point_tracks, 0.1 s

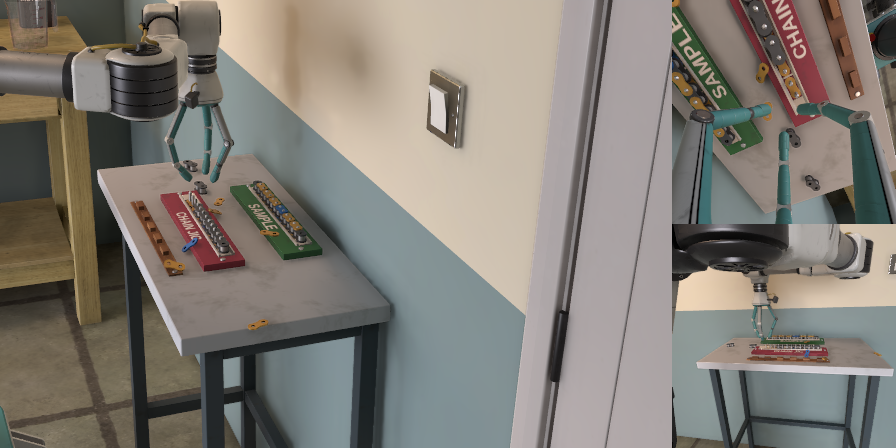R -255 -96 1923, -4 91 40, -82 -26 51, 40, tips 0 -26 199, 23 13 199, -23 13 199. Base. Camera 756, 3 -91 -40
0: (200.4, 112.5, 1.875)
1: (213.4, 176.2, 1.908)
2: (189.9, 169.0, 1.939)
3: (0.000, -0.026, 0.199)
4: (0.023, 0.013, 0.199)
5: (-0.023, 0.013, 0.199)
base: (0.000, 0.000, 0.000)

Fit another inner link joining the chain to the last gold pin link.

0: (200.3, 109.0, 1.924)
1: (213.8, 171.0, 1.958)
2: (189.6, 164.6, 1.987)
